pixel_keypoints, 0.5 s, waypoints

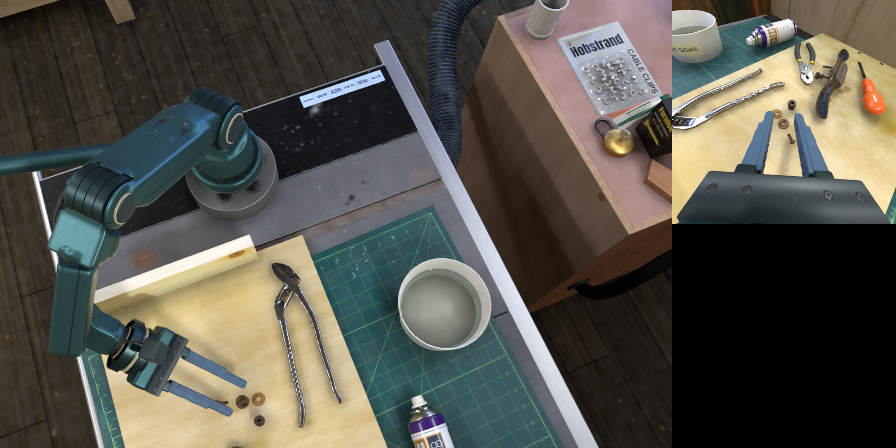R -149 241 839, 75 52 42, -41 85 -32, 30. Camera 922, 0 -35 -94

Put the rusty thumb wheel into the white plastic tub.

R331710530
